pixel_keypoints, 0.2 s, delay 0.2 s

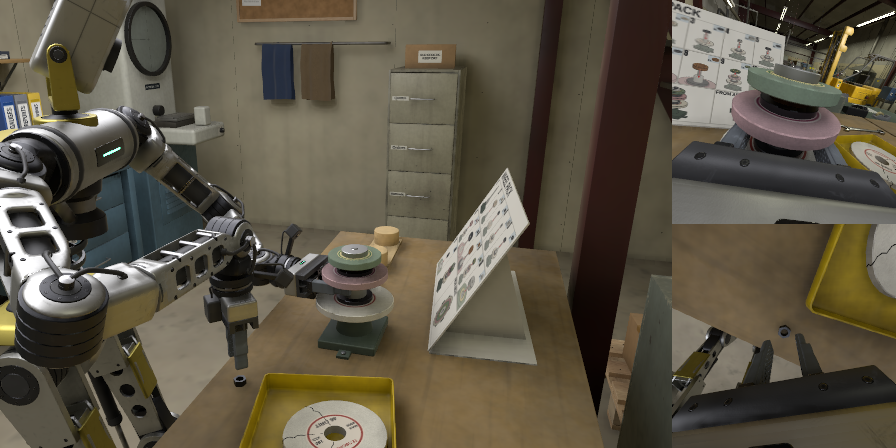R -164 218 885, 1 95 32, 43 29 -85, 32. L 32 109 1013, 91 9 -41, -41 30 -86, 69. Base. Camera 544, -1 -95 -32

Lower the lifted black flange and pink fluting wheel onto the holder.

R397596500397682500406705500 L460577502503605494525574509 B500500500
